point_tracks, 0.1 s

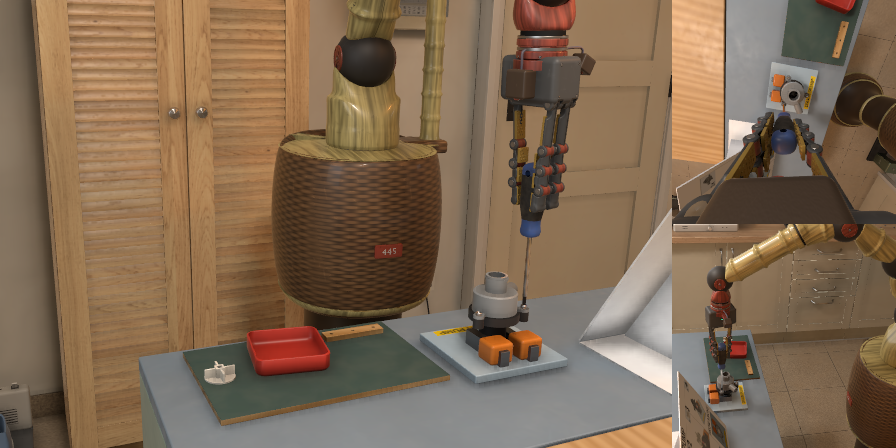R 263 -43 987, 1 96 27, -58 -22 79, 30. Base. Camera 445, 2 -97 -26
0: (537.2, 100.9, 0.954)
1: (546.1, 194.5, 0.967)
2: (516.5, 187.6, 1.006)
base: (0.000, 0.000, 0.000)

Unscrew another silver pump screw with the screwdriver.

0: (539.6, 103.2, 0.953)
1: (547.4, 194.9, 0.977)
2: (516.4, 191.5, 0.994)
